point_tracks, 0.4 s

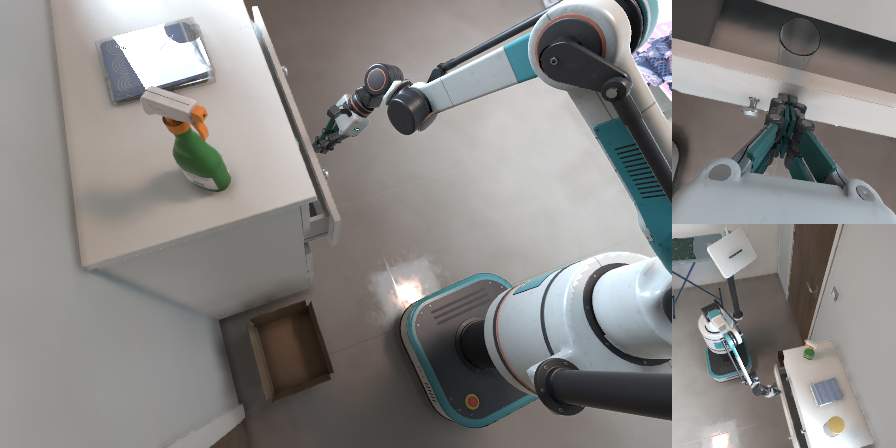R -41 -215 988, -61 47 64, -34 -88 33, 0. Camera 1525, 5 -36 -93
0: (347.6, 117.1, 0.912)
1: (321.6, 148.7, 0.985)
2: (319.2, 142.9, 0.992)

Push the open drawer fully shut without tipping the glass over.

0: (321.0, 125.0, 0.901)
1: (296.3, 156.1, 0.973)
2: (294.0, 150.1, 0.980)
